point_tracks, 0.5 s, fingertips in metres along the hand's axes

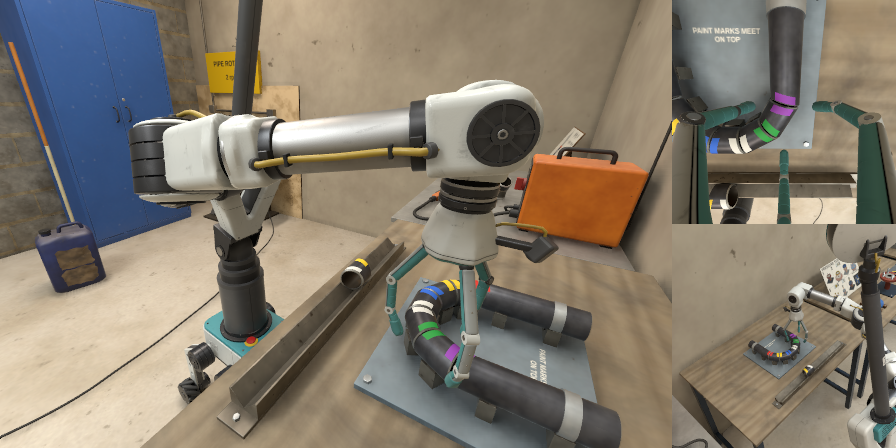R 141 166 419, -2 92 39, -87 18 -46, 98, tips 0 -56 200, 48 28 200, -48 28 200. Camera 392, 2 -92 -39
0: (451.7, 267.8, 0.372)
1: (465.6, 328.2, 0.446)
2: (404.1, 358.8, 0.391)
3 thumb: (0.000, -0.056, 0.200)
4 index: (0.048, 0.028, 0.200)
5 middle: (-0.048, 0.028, 0.200)

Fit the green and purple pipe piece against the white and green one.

0: (435.3, 174.1, 0.360)
1: (458.9, 250.1, 0.440)
2: (378.3, 275.5, 0.374)
3 thumb: (0.000, -0.070, 0.200)
4 index: (0.060, 0.035, 0.200)
5 middle: (-0.060, 0.035, 0.200)
